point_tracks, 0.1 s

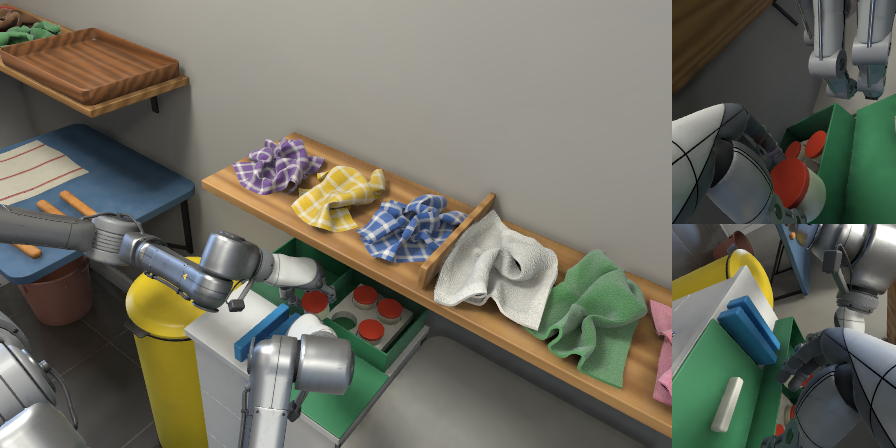R -23 237 954, 35 44 83, -63 -55 56, 59, tips 12 13 134, 25 88 135, 6 88 136, -11 43 71. L -43 161 1083, 26 57 78, -96 21 16, 33, tips 13 -16 134, 17 -82 135, 7 -48 68, -11 -47 61. Base. Camera 1637, 7 -80 -60
0: (295.3, 335.8, 0.855)
1: (336.2, 367.9, 0.932)
2: (309.8, 338.3, 0.976)
3: (0.012, 0.013, 0.134)
4: (0.025, 0.088, 0.135)
5: (0.006, 0.088, 0.136)
6: (-0.011, 0.043, 0.071)
10: (296.1, 271.9, 0.989)
11: (302.3, 302.8, 1.088)
12: (326.7, 297.9, 1.079)
13: (0.013, -0.016, 0.134)
14: (0.017, -0.082, 0.135)
15: (0.007, -0.048, 0.068)
16: (-0.011, -0.047, 0.061)
base: (0.000, 0.000, 0.000)

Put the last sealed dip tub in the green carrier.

0: (295.2, 335.8, 0.855)
1: (336.1, 367.8, 0.932)
2: (309.6, 338.2, 0.976)
5: (0.006, 0.089, 0.136)
10: (310.9, 268.6, 1.000)
11: (320.4, 297.9, 1.098)
12: (337.6, 294.3, 1.091)
13: (0.014, -0.029, 0.132)
14: (0.017, -0.070, 0.133)
15: (0.007, -0.047, 0.068)
16: (-0.011, -0.046, 0.060)
